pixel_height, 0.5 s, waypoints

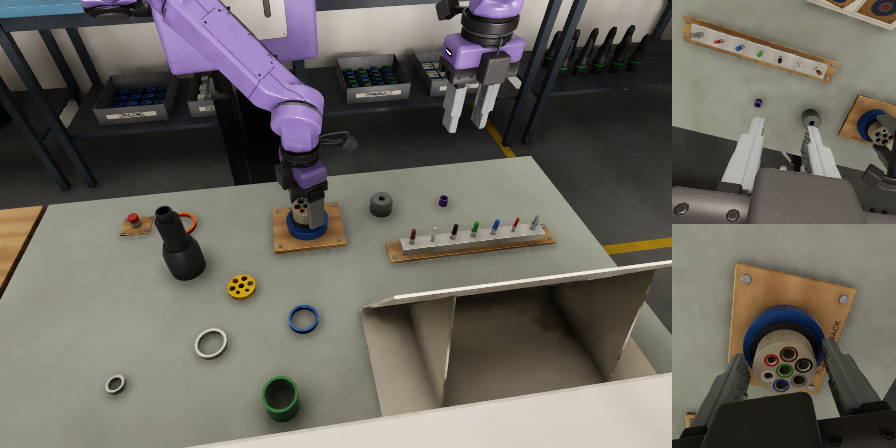R -66 544 561, 0 100 0, -50 0 86, 70. L 191 336 538, 0 100 0, -97 0 -23, 37. Base. Camera 601, -1 72 69, 100 2 0

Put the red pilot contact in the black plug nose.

R276189099500478500504 L527159198500500500487 B500500500
